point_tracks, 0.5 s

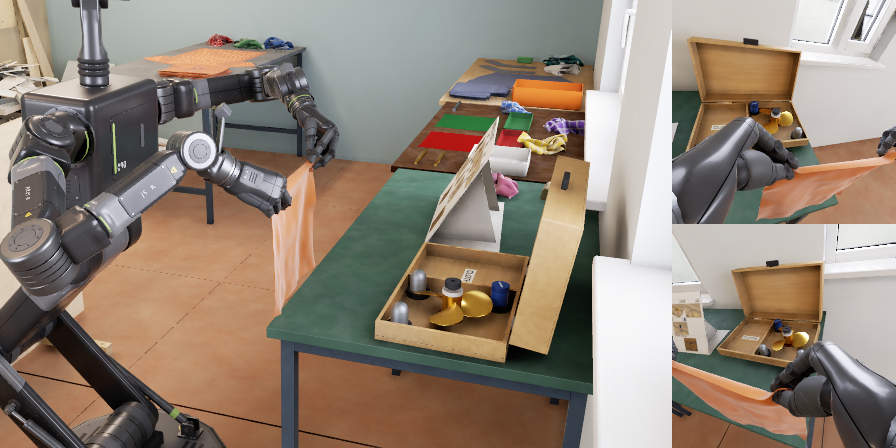R -116 -42 1460, 16 42 89, 96 16 -24, 0, tips 16 42 125, 24 52 126, 7 49 126, -10 42 56, -22 41 51. L -51 -139 1645, -23 89 -38, -96 -15 23, 0, tips 13 -43 125, 26 -49 125, 4 -53 126, -10 -43 56, -22 -42 51. Base. Camera 1556, 2 -93 -36
0: (259.7, 171.2, 1.353)
1: (270.3, 200.3, 1.462)
2: (280.0, 201.9, 1.458)
3: (0.016, 0.042, 0.125)
4: (0.024, 0.052, 0.126)
5: (0.007, 0.049, 0.126)
6: (-0.010, 0.042, 0.056)
7: (-0.022, 0.041, 0.051)
10: (324.5, 112.8, 1.691)
11: (307.0, 158.4, 1.648)
12: (315.8, 159.6, 1.643)
13: (0.013, -0.043, 0.125)
14: (0.026, -0.049, 0.125)
15: (0.004, -0.053, 0.126)
16: (-0.010, -0.043, 0.056)
17: (-0.022, -0.042, 0.051)
base: (0.000, 0.000, 0.000)

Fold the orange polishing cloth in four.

0: (238.2, 173.5, 1.367)
1: (251.3, 202.5, 1.476)
2: (260.9, 203.7, 1.471)
3: (0.017, 0.064, 0.116)
4: (0.020, 0.039, 0.121)
5: (0.005, 0.039, 0.120)
6: (-0.011, 0.043, 0.056)
7: (-0.021, 0.041, 0.052)
10: (306.4, 114.8, 1.704)
11: (289.5, 160.4, 1.660)
12: (298.1, 161.3, 1.655)
13: (0.017, -0.069, 0.115)
14: (0.021, -0.038, 0.121)
15: (0.005, -0.041, 0.120)
16: (-0.011, -0.043, 0.056)
17: (-0.021, -0.041, 0.051)
